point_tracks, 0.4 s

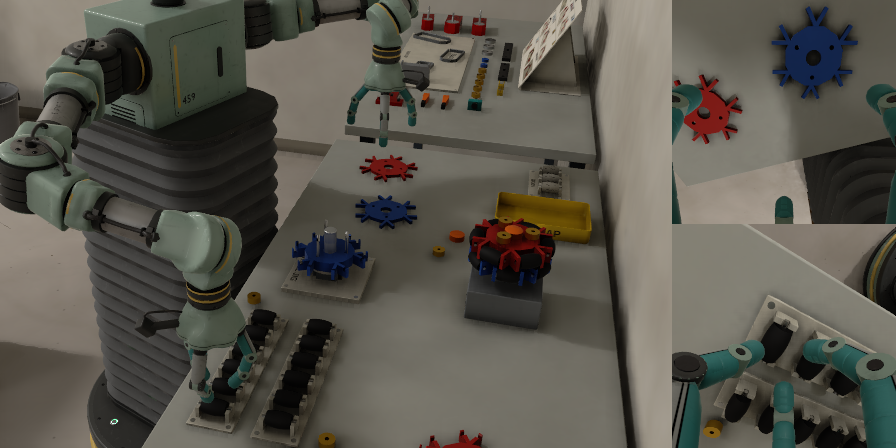R -178 232 1135, -2 87 50, 27 -47 84, 37, tips 0 -27 146, 23 13 147, -23 13 147. L 101 -214 1688, -3 87 49, -2 49 -87, 139, tips 0 78 147, 67 -39 146, -67 -39 147. Base. Camera 1651, 2 -87 -50
0: (209.5, 314.7, 1.076)
1: (206.3, 393.2, 1.112)
2: (221.8, 368.3, 1.159)
3: (0.000, -0.027, 0.146)
4: (0.023, 0.013, 0.147)
5: (-0.023, 0.013, 0.147)
10: (384.4, 72.5, 1.629)
11: (382.3, 139.9, 1.619)
12: (380.2, 112.0, 1.758)
13: (0.000, 0.078, 0.147)
14: (0.067, -0.039, 0.146)
15: (-0.067, -0.039, 0.147)
base: (0.000, 0.000, 0.000)

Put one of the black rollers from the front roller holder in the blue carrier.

0: (209.6, 315.0, 1.076)
1: (206.8, 393.0, 1.113)
2: (221.6, 369.1, 1.158)
3: (0.000, -0.034, 0.146)
4: (0.018, 0.011, 0.147)
5: (-0.018, 0.011, 0.147)
10: (384.4, 72.5, 1.629)
11: (382.4, 139.8, 1.619)
12: (380.3, 112.1, 1.757)
14: (0.066, -0.038, 0.146)
base: (0.000, 0.000, -0.001)
